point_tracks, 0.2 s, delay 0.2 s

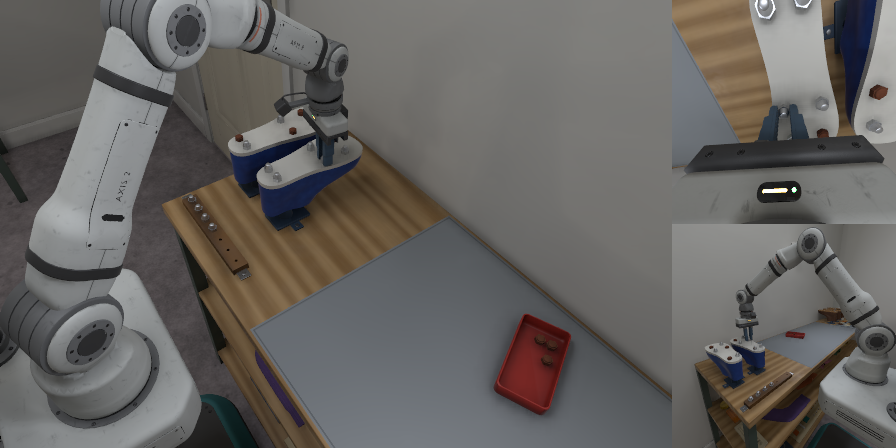R -24 -145 1036, -2 69 73, -47 -65 60, 16. Base. Camera 810, 2 -69 -73
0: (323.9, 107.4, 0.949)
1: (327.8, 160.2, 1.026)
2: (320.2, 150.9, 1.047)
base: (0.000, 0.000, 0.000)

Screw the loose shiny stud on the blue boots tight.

0: (323.4, 107.1, 0.950)
1: (321.6, 158.1, 1.031)
2: (325.3, 152.7, 1.043)
